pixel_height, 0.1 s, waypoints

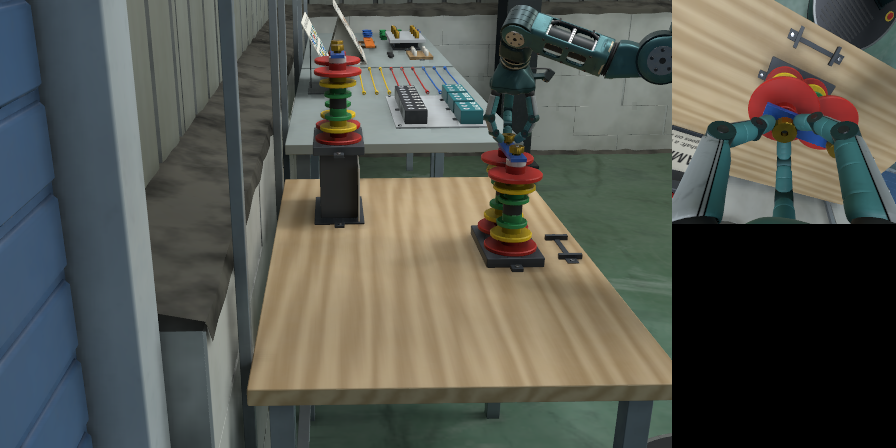R 361 404 1632, -1 100 0, -11 0 -99, 25, tips 0 -20 152, 19 11 152, -18 10 152. Base. Camera 650, 0 35 94, 100 1 0

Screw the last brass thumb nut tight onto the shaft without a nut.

R506133247500523499506t500496500i503502500m497501500 B500500500
